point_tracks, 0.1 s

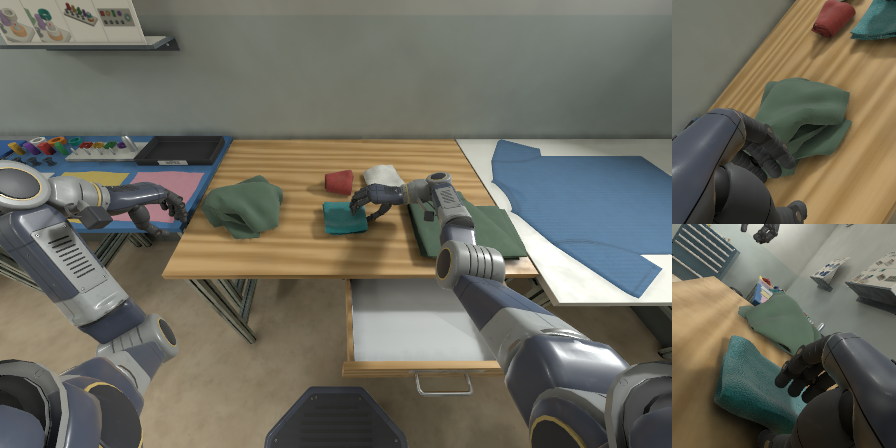R 79 -29 750, -57 53 63, -82 -40 -41, 40, tips 15 20 125, 21 75 125, 4 75 125, -12 75 122, -28 77 109. L -365 1 533, 4 59 81, -42 74 -52, 30, tips 14 -25 124, 21 -69 125, 4 -69 125, -13 -70 122, -28 -72 109. Base. Head 0 49. Camera 696, 0 -66 -75
0: (387.5, 190.3, 0.674)
1: (367.7, 217.7, 0.762)
2: (352.7, 209.7, 0.737)
3: (0.015, 0.020, 0.125)
4: (0.021, 0.075, 0.125)
5: (0.004, 0.075, 0.125)
6: (-0.012, 0.075, 0.122)
7: (-0.028, 0.077, 0.109)
10: (132.2, 184.5, 0.436)
11: (162.2, 231.8, 0.520)
12: (179.6, 215.3, 0.546)
13: (0.014, -0.025, 0.124)
14: (0.021, -0.069, 0.125)
15: (0.004, -0.069, 0.125)
16: (-0.013, -0.070, 0.122)
17: (-0.028, -0.072, 0.109)
base: (0.000, 0.000, 0.000)
head: (0.002, 0.852)

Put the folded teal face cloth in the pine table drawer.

0: (387.5, 190.4, 0.674)
1: (366.7, 217.3, 0.761)
2: (353.6, 210.2, 0.739)
3: (0.015, 0.023, 0.125)
4: (0.021, 0.070, 0.125)
5: (0.004, 0.070, 0.125)
6: (-0.012, 0.070, 0.122)
7: (-0.028, 0.071, 0.109)
10: (132.1, 184.4, 0.436)
11: (162.1, 231.8, 0.520)
12: (179.6, 215.2, 0.546)
13: (0.015, -0.024, 0.124)
head: (0.001, 0.852)
